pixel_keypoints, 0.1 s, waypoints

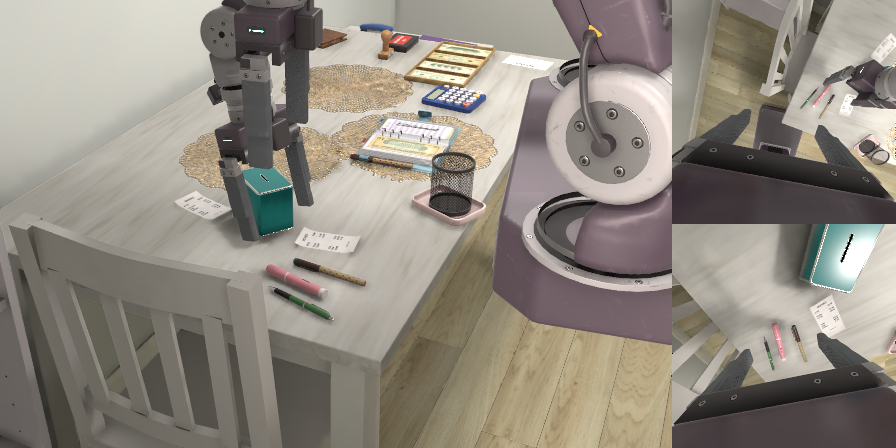R -82 -14 1174, 20 91 36, 59 -41 70, 110. L -61 -99 906, 0 86 50, 27 -48 83, 110. Camera 676, 0 -86 -51

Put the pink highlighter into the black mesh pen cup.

R413385501402534501463478500 L440201501
